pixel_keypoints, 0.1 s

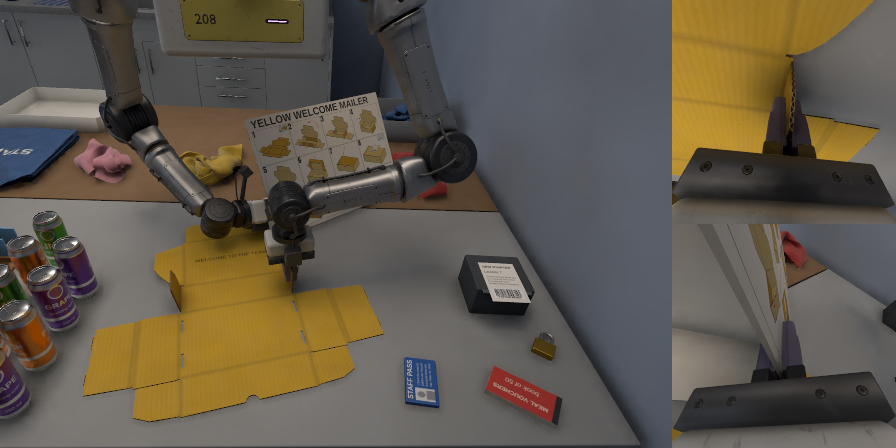R -130 -45 1057, 82 -19 53, 55 1 -84, 3. L -100 102 903, -6 80 60, 96 -13 26, 2. Base. Camera 664, 6 -81 -59

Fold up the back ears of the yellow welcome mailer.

R395481509440471501442471506 L447510488451575487444577488 B500500500
